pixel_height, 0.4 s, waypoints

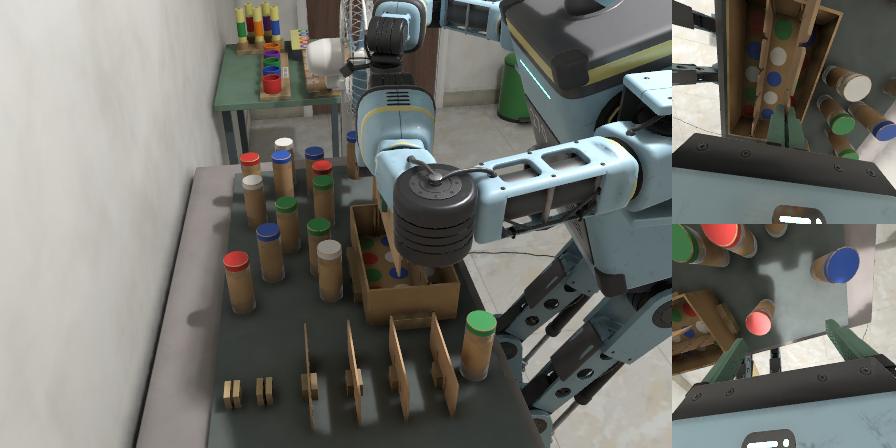R 91 566 1154, -1 100 0, -1 0 100, 110. L 76 572 863, 0 100 0, -100 -1 -9, 2. Base. Camera 752, -2 58 81, 100 3 0

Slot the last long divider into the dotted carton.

R384129186 L386222139500500500498
